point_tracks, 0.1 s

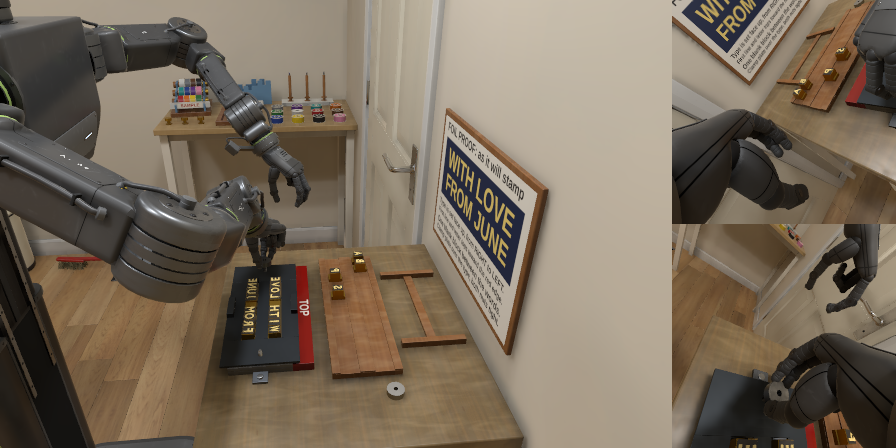R -144 68 948, 2 87 50, 33 -47 82, 19, tips 12 22 105, 20 52 105, 5 54 106, -9 36 47, -18 35 43. L -108 -55 1064, 0 89 47, -94 -16 30, 40, tips 13 -13 105, 20 -66 106, 5 -66 105, -9 -33 55, -18 -32 50. Base. Camera 555, 0 -88 -47
0: (256.7, 203.6, 0.888)
1: (258.2, 262.3, 0.932)
2: (267.1, 251.9, 0.964)
3: (0.012, 0.022, 0.105)
4: (0.020, 0.052, 0.105)
5: (0.005, 0.054, 0.106)
6: (-0.009, 0.036, 0.047)
7: (-0.018, 0.035, 0.043)
10: (284.0, 147.1, 1.008)
11: (274.7, 196.6, 1.073)
12: (299.0, 200.3, 1.055)
13: (0.013, -0.013, 0.105)
14: (0.020, -0.066, 0.106)
15: (0.005, -0.066, 0.105)
16: (-0.009, -0.033, 0.055)
17: (-0.018, -0.032, 0.050)
base: (0.000, 0.000, 0.000)

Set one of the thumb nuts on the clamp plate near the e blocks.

0: (257.0, 207.2, 0.892)
1: (260.3, 263.4, 0.941)
2: (265.7, 257.0, 0.961)
3: (0.013, 0.035, 0.101)
4: (0.019, 0.047, 0.104)
5: (0.005, 0.047, 0.103)
7: (-0.018, 0.034, 0.043)
10: (284.0, 147.1, 1.008)
11: (274.7, 196.6, 1.073)
12: (298.9, 200.3, 1.055)
15: (0.005, -0.066, 0.106)
16: (-0.009, -0.034, 0.055)
17: (-0.017, -0.032, 0.050)
